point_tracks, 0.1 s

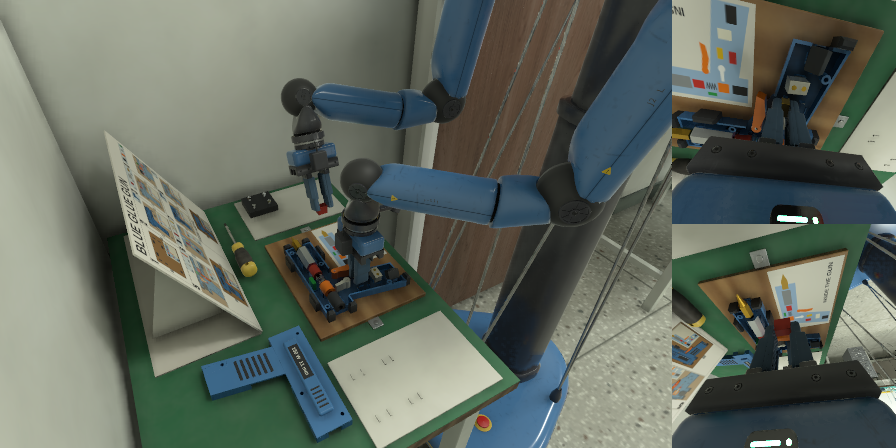R -31 -45 929, 19 94 29, 89 -29 36, 21. L 45 101 865, 1 78 62, 47 55 -70, 10. Base. Camera 1432, -1 -78 -62
0: (309.2, 147.3, 0.895)
1: (312.1, 204.7, 0.922)
2: (329.1, 199.6, 0.937)
10: (359.3, 226.5, 0.791)
11: (361.3, 277.6, 0.855)
12: (353.9, 268.3, 0.876)
base: (0.000, 0.000, 0.000)

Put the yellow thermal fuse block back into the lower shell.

0: (309.2, 147.2, 0.895)
1: (314.2, 204.0, 0.924)
2: (327.0, 200.1, 0.935)
10: (359.3, 226.6, 0.791)
11: (363.2, 280.1, 0.850)
12: (352.0, 266.1, 0.881)
